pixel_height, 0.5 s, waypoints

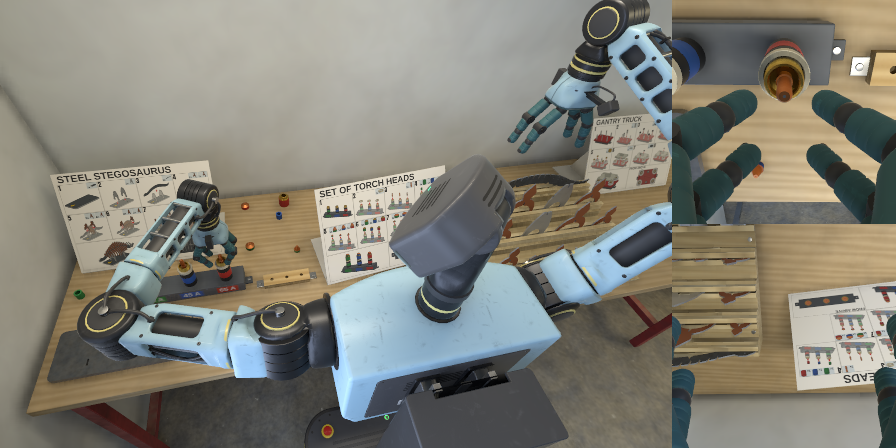R 452 390 614, 0 100 0, -98 0 -21, 112, tips 19 -66 131, 19 66 131, -19 66 131, -19 -66 131. L -279 763 569, 0 100 0, 98 0 22, 30, tips 19 23 131, 19 -23 131, -19 -22 131, -19 22 131. Base. Camera 922, 3 74 68, 100 -5 0

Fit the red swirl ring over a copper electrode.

R546138532500500500500 L284260174500500500505t500502500i500497500m500497500r500503500 B500500500
